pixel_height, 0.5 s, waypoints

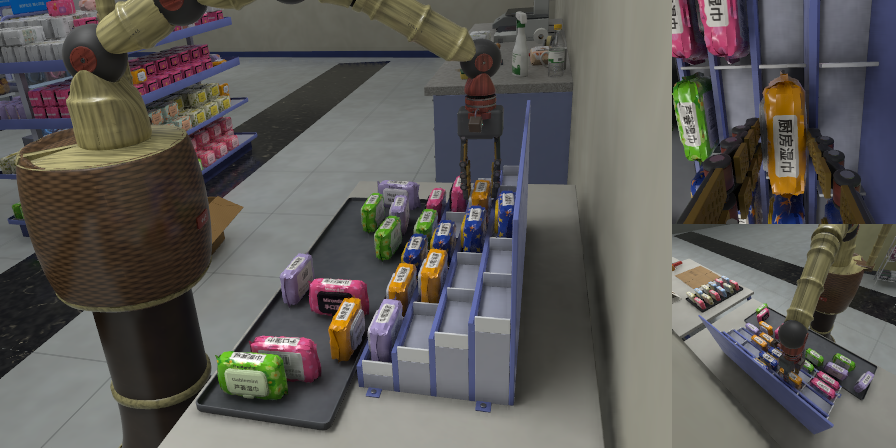R 273 497 1264, 0 100 -1, 96 0 -29, 44. Base. Camera 678, -4 40 92, 100 10 0

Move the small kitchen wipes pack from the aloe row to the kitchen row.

R479099379500500500497 B500500500
